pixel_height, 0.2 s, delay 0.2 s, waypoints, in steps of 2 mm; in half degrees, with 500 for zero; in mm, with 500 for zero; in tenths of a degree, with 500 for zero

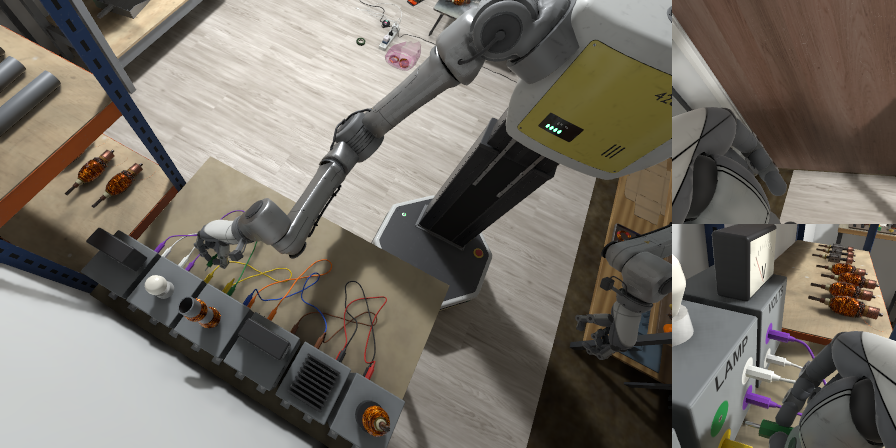R -243 839 249, -23 89 -40, -86 1 51, 0, tips 18 40 122, 20 61 123, 7 49 68, -11 46 60. L 710 872 78, -21 98 -2, -11 0 99, 13, tips 16 -30 122, 18 -71 124, 7 -47 80, -11 -43 71. Base. Camera 1720, 7 92 39, 100 -8 0

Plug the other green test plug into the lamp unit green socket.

R211264437500500501500t502521490i503480488m500499501r500500500 L581335424499500501501t500500500i500500500m500500500r500500500 B500500500
